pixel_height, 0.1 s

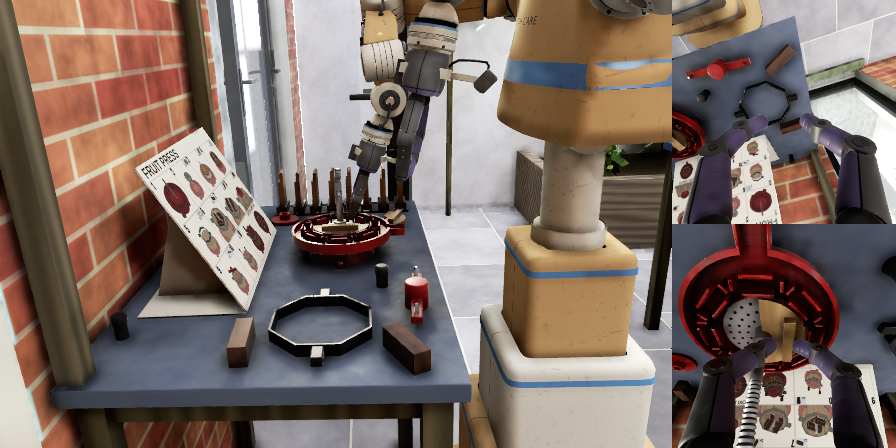R 15 336 1070, -33 94 0, -5 -2 -100, 16, tips 0 -15 146, 0 17 146. L 83 165 698, -22 98 -5, -28 -11 -95, 33, tips 0 25 146, 0 -25 147. Base. Camera 441, -2 32 95, 100 5 0

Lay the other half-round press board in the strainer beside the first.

R368197118498508492549t500471500i500528500 L405167276500500500501t500500500i500500500
